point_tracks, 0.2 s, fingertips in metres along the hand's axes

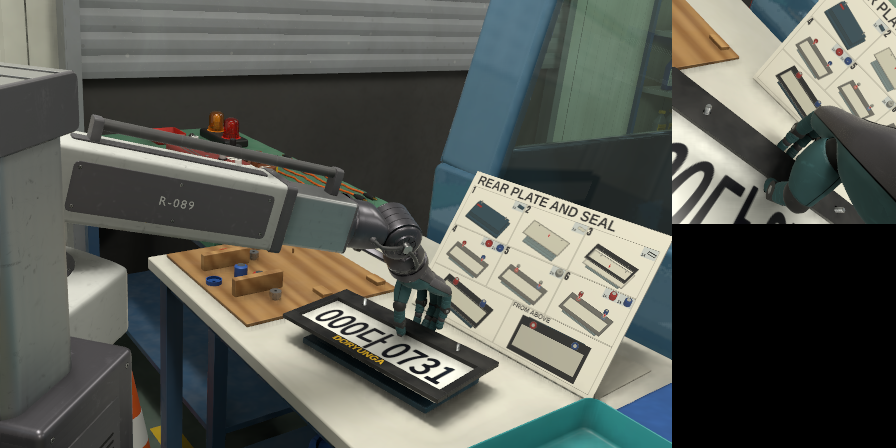R 132 175 1278, -11 94 33, 68 -17 71, 37, tips 15 20 122, 21 72 123, 4 72 123, -13 71 119, -28 68 108. Base. Camera 1444, 8 -94 -34
0: (421.2, 259.8, 1.239)
1: (400.7, 327.6, 1.258)
2: (420.4, 318.9, 1.299)
3 thumb: (0.015, 0.020, 0.122)
4 index: (0.021, 0.072, 0.123)
5 middle: (0.004, 0.072, 0.123)
6 ring: (-0.013, 0.071, 0.119)
7 little: (-0.028, 0.068, 0.108)
base: (0.000, 0.000, 0.000)

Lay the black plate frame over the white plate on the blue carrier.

0: (421.3, 259.6, 1.239)
1: (400.5, 327.5, 1.258)
2: (420.7, 318.6, 1.299)
3 thumb: (0.015, 0.019, 0.122)
4 index: (0.021, 0.074, 0.123)
5 middle: (0.004, 0.074, 0.123)
6 ring: (-0.013, 0.073, 0.119)
7 little: (-0.028, 0.071, 0.108)
